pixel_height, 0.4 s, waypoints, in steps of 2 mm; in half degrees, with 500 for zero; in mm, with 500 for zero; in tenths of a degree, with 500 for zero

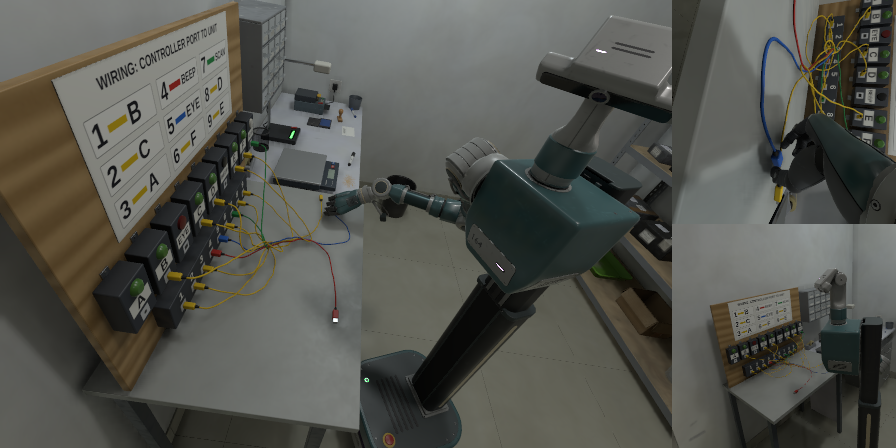R 94 766 970, -53 67 52, -71 -1 -71, 18, tips 15 24 124, 15 70 125, 7 44 74, -10 40 66, -21 39 60. Base. Camera 1562, 10 65 76, 99 -15 0

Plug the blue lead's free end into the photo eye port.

R330210397500500500495t500504500i500496500m500499500r500500500l500500500 B500500500
